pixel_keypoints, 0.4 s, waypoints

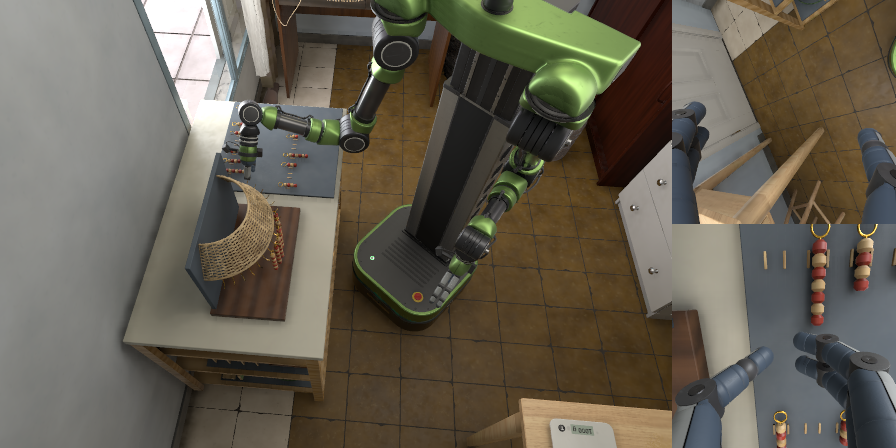R -303 -180 1580, -14 48 86, 2 -87 49, 18, tips 0 -18 146, 12 17 147, -12 17 146. L 337 206 1407, -32 79 52, 51 -32 80, 126, tips 0 75 145, 12 -74 147, -12 -74 146. Base. Camera 1340, 0 -51 -86

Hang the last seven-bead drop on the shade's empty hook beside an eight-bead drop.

R392377522397418519399402522t500500500i500500500m500500500 L624554500 B500500500
